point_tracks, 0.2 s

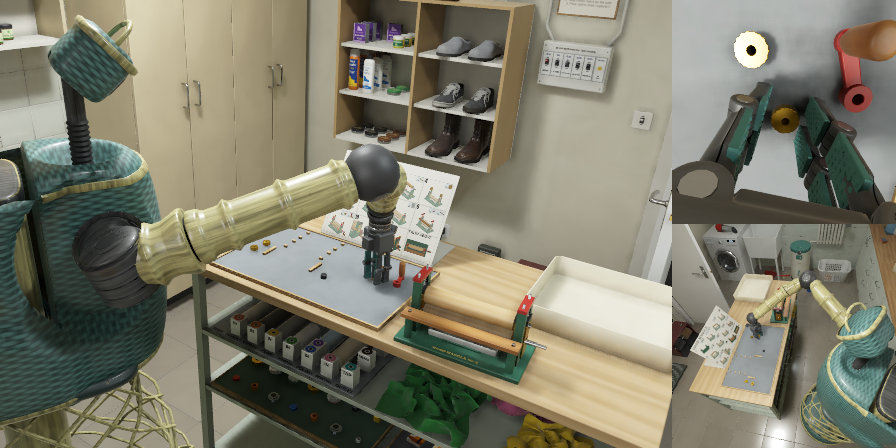R 119 148 1802, -3 91 41, 56 35 -75, 34. Base. Camera 908, 4 -91 -41
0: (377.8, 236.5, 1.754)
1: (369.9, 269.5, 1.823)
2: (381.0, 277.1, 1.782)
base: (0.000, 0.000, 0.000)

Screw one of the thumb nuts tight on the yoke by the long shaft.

0: (377.9, 236.6, 1.753)
1: (372.0, 271.0, 1.815)
2: (378.9, 275.7, 1.790)
